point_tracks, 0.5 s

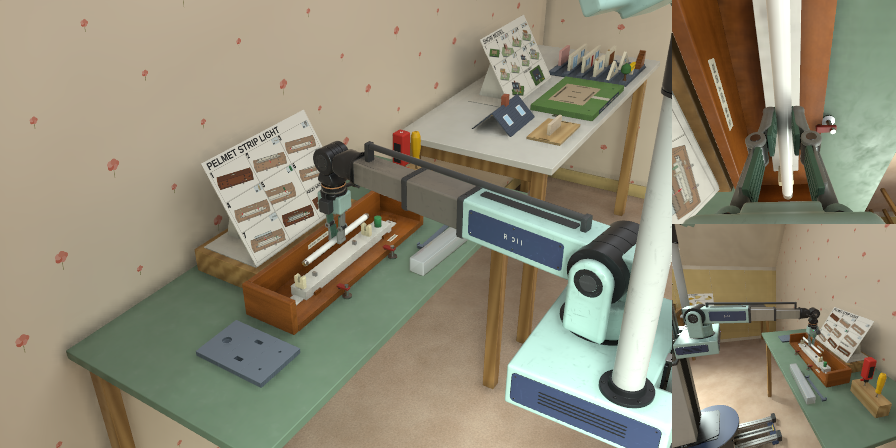R 2 31 1916, 6 86 51, 81 26 -53, 14. Base. Camera 1107, -5 -86 -50
0: (333.2, 195.0, 1.855)
1: (330.7, 233.1, 1.925)
2: (341.1, 236.6, 1.906)
base: (0.000, 0.000, 0.000)

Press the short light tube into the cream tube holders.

0: (331.0, 201.4, 1.859)
1: (330.4, 240.1, 1.925)
2: (336.5, 242.2, 1.915)
